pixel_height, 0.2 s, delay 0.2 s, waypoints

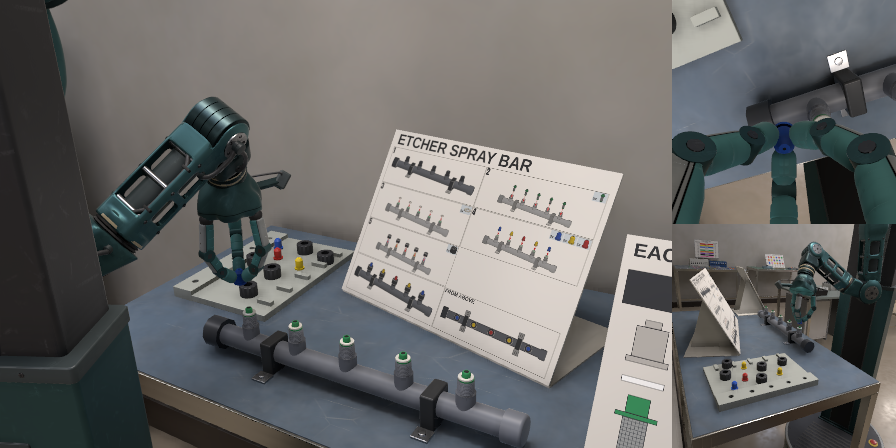R -170 423 905, 0 100 1, 12 1 -99, 10, tips 0 -13 152, 12 7 152, -11 6 152. Base. Camera 556, -2 37 93, 100 6 0

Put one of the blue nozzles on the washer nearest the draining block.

R244279133499505500490t500507496i489493494m510494495 B500500500
